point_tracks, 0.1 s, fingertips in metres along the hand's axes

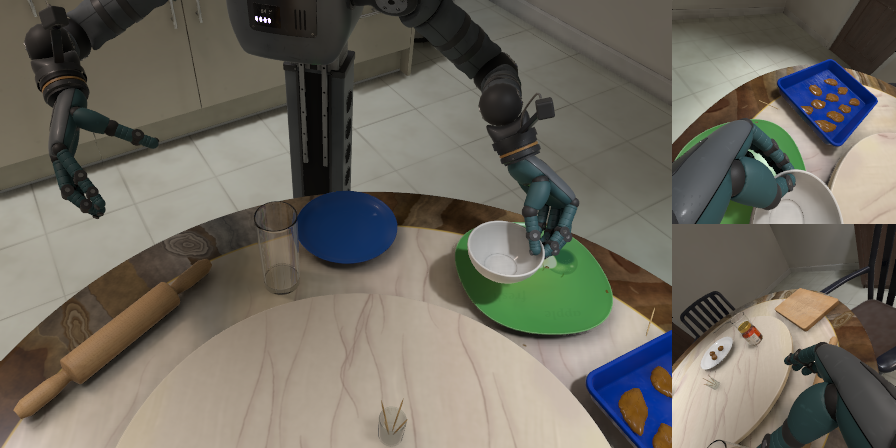R -285 -71 786, 82 56 12, -43 75 -50, 96, tips 15 -12 123, 21 106 124, 4 106 125, -13 107 122, -28 104 102. L 300 36 855, -24 97 -10, -95 -26 -18, 0, tips 14 -39 123, 18 -51 124, 5 -57 125, -13 -51 122, -28 -52 110. Camera 745, 0 -71 -71
0: (44.2, 118.7, 0.771)
1: (148.6, 141.1, 0.815)
2: (95.4, 201.9, 0.757)
3 thumb: (0.015, -0.012, 0.123)
4 index: (0.021, 0.106, 0.124)
5 middle: (0.004, 0.106, 0.125)
6 ring: (-0.013, 0.107, 0.122)
7 little: (-0.028, 0.104, 0.102)
10: (556.9, 169.2, 0.868)
11: (534.2, 245.9, 0.854)
12: (546.4, 249.3, 0.857)
13 thumb: (0.014, -0.039, 0.123)
14 index: (0.018, -0.051, 0.124)
15 middle: (0.005, -0.057, 0.125)
16 ring: (-0.013, -0.051, 0.122)
17 little: (-0.028, -0.052, 0.110)

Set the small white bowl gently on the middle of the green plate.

0: (44.2, 118.6, 0.772)
1: (148.6, 141.0, 0.815)
2: (95.3, 201.8, 0.757)
10: (574.9, 162.6, 0.891)
11: (556.0, 237.9, 0.876)
12: (567.5, 240.9, 0.880)
13 thumb: (0.018, -0.063, 0.112)
14 index: (0.019, -0.038, 0.118)
15 middle: (0.005, -0.047, 0.120)
16 ring: (-0.013, -0.049, 0.121)
